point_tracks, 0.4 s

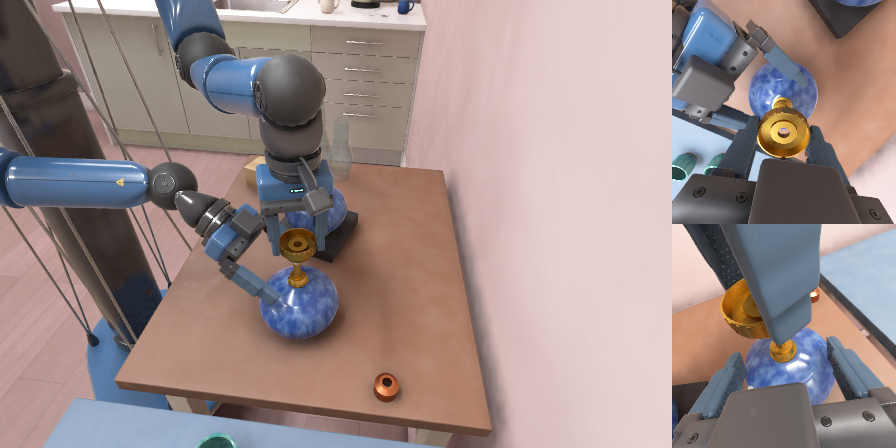R -80 78 609, 79 61 9, -38 59 -71, 94. L -56 25 560, -3 77 64, 98 -11 17, 54. Base. Camera 552, 2 -77 -63
0: (224.7, 225.8, 0.598)
1: (301.1, 248.9, 0.649)
2: (267.3, 297.4, 0.568)
10: (293.2, 170.3, 0.484)
11: (321.6, 237.3, 0.566)
12: (271.4, 243.1, 0.553)
base: (0.000, 0.000, 0.000)

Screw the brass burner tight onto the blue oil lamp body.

0: (225.0, 225.8, 0.598)
1: (301.2, 248.9, 0.650)
2: (267.6, 297.4, 0.568)
10: (290.4, 172.4, 0.483)
11: (316.0, 239.4, 0.565)
12: (272.4, 244.7, 0.553)
